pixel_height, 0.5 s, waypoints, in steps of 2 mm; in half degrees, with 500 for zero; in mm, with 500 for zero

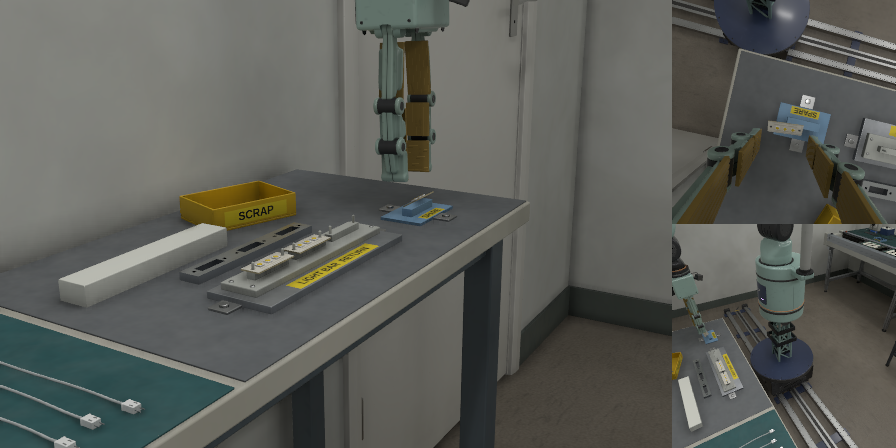R 88 243 1082, 2 100 -8, -46 -6 -89, 69. Camera 1107, 0 29 96, 100 2 0

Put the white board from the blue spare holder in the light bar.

R406181416501500500500
